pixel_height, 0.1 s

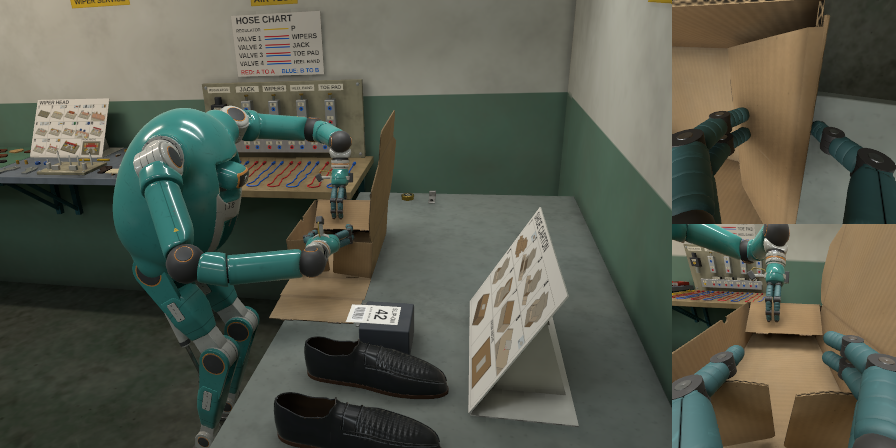R -48 610 1465, 20 8 98, 98 -9 -19, 83, tips 0 -51 146, 12 49 147, -12 49 146. L -24 657 1744, -6 97 -24, 20 25 95, 62, tips 0 36 145, 12 -43 146, -12 -43 146. Base. Camera 735, -2 37 93, 100 6 0

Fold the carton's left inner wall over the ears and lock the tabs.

R330231126500500500499t500501500i500500500m500500500 L340217056520500496491t500495500i500505500m500505500 B500500500
